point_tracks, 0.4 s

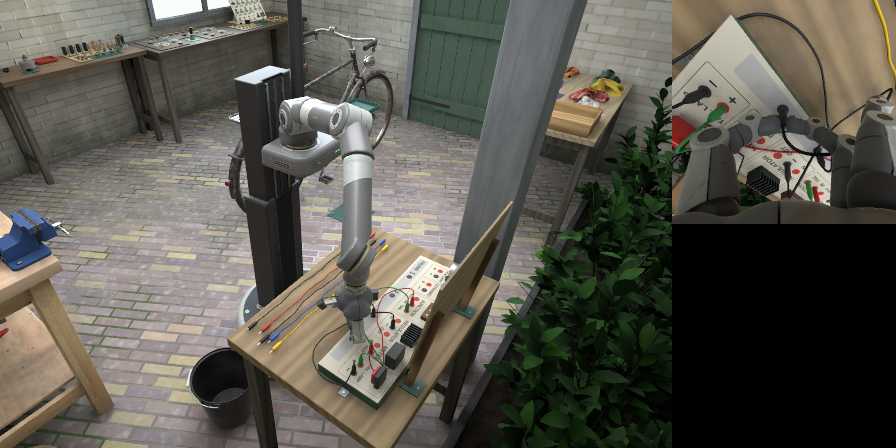R 47 305 1236, -1 80 60, -22 -59 78, 5, tips 0 -16 158, 30 111 168, 0 12 160, -30 115 165. Base. Camera 1039, 1 -81 -59
0: (353.1, 301.1, 1.164)
1: (352.7, 333.7, 1.227)
2: (350.6, 326.9, 1.246)
3: (0.000, -0.016, 0.158)
4: (0.030, 0.111, 0.168)
5: (0.000, 0.012, 0.160)
6: (-0.030, 0.115, 0.165)
base: (0.000, 0.000, 0.000)

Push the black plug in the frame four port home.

0: (352.9, 304.6, 1.173)
1: (352.3, 336.1, 1.237)
2: (350.6, 330.6, 1.253)
3: (0.000, 0.005, 0.144)
4: (0.030, 0.108, 0.170)
5: (0.000, -0.018, 0.137)
6: (-0.030, 0.103, 0.173)
